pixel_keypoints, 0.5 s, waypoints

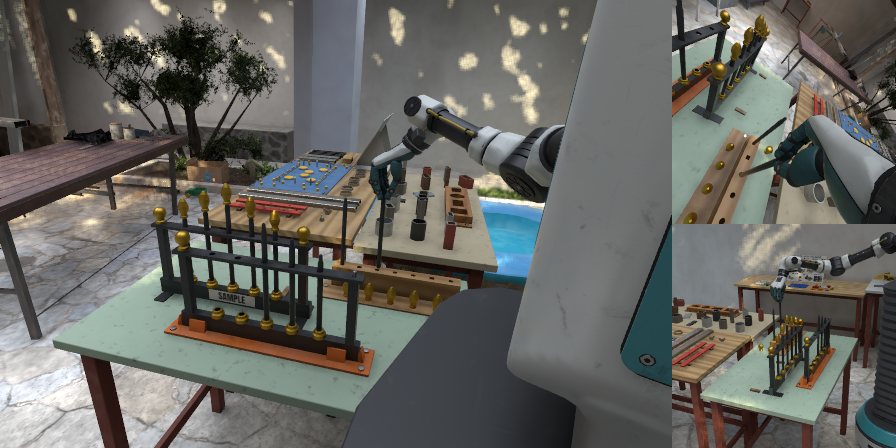R 123 -76 994, -4 93 38, -92 -18 34, 3, tips 14 36 124, 21 54 126, 4 54 125, -13 48 121, -28 50 109. Base. Camera 585, 4 -93 -38

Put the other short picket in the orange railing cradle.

R538332442537409445531407442t503512496i499490496m500498499r500500500l500500500 B500500500
